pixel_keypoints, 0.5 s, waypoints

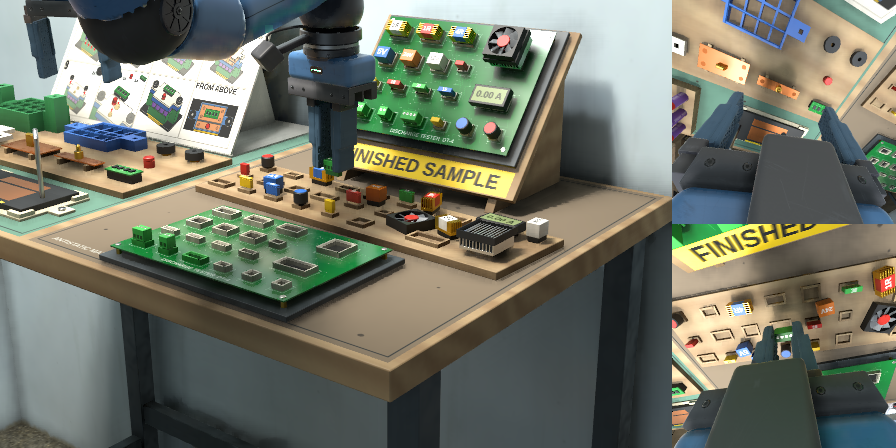R -3 -77 1249, 2 94 33, 74 21 -64, 21. L -332 -200 1382, 7 92 39, 90 11 -43, 94. Base. Camera 1217, -2 -94 -33

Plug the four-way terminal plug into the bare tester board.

R397294369396463368409468378 L228136500 B500500500
